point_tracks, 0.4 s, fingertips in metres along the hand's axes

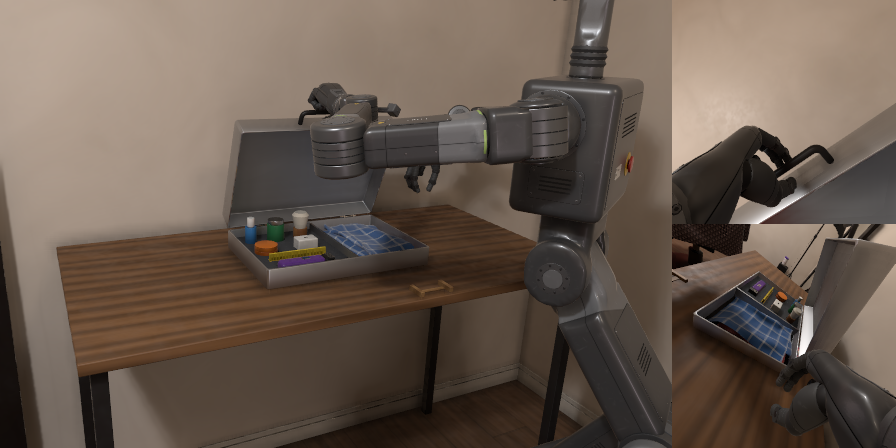R 251 -106 1751, -4 95 30, -95 6 -32, 24, tips 15 27 124, 24 67 125, 6 67 125, -9 40 66, -21 39 59. L -30 -274 1506, -39 34 86, 24 94 -26, 15, tips 15 -32 125, 23 -62 125, 6 -62 125, -9 -40 66, -21 -39 60. Base. Camera 560, 4 -95 -30
0: (425.2, 145.3, 1.715)
1: (428.7, 186.1, 1.758)
2: (414.8, 186.7, 1.744)
3 thumb: (0.015, 0.027, 0.124)
4 index: (0.024, 0.067, 0.125)
5 middle: (0.006, 0.067, 0.125)
6 ring: (-0.009, 0.040, 0.066)
7 little: (-0.021, 0.039, 0.059)
10: (342.0, 87.6, 1.403)
11: (324.5, 119.3, 1.501)
12: (321.2, 106.8, 1.511)
13 thumb: (0.015, -0.032, 0.125)
14 index: (0.023, -0.062, 0.125)
15 middle: (0.006, -0.062, 0.125)
16 ring: (-0.009, -0.040, 0.066)
17 little: (-0.021, -0.039, 0.060)
base: (0.000, 0.000, 0.000)

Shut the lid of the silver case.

0: (425.2, 145.4, 1.715)
1: (428.7, 186.2, 1.758)
2: (414.8, 186.9, 1.744)
6 ring: (-0.010, 0.040, 0.066)
10: (360.0, 116.7, 1.342)
11: (340.3, 146.6, 1.442)
12: (336.9, 133.0, 1.450)
16 ring: (-0.010, -0.040, 0.066)
